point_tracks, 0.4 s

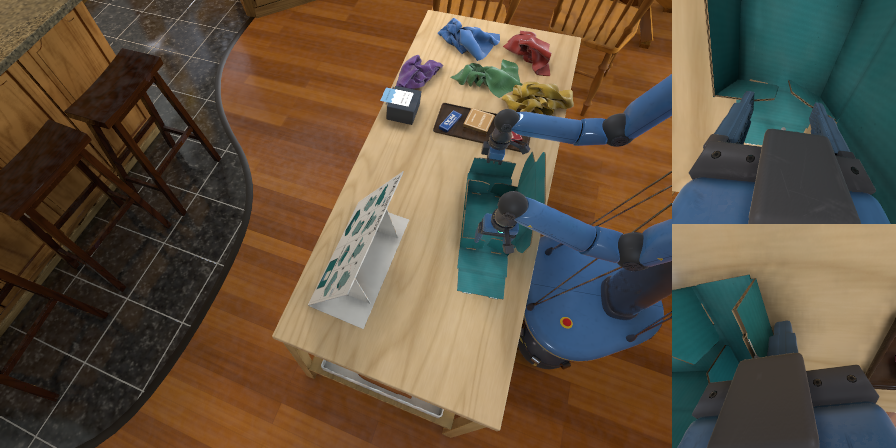R 558 -201 1537, 4 59 81, 25 -79 56, 0. L 489 48 1329, 7 44 89, 98 13 -14, 75. Base. Camera 1296, -7 -49 -87
0: (497.0, 143.6, 1.440)
1: (487.8, 169.9, 1.532)
2: (488.0, 166.0, 1.543)
10: (500.9, 221.5, 1.222)
11: (505.9, 240.5, 1.323)
12: (474.7, 236.3, 1.336)
base: (0.000, 0.000, 0.000)

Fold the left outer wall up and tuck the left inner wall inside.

0: (498.0, 135.4, 1.439)
1: (489.0, 168.5, 1.501)
2: (488.8, 161.3, 1.536)
10: (499.9, 223.2, 1.230)
11: (505.4, 242.1, 1.330)
12: (474.1, 238.0, 1.344)
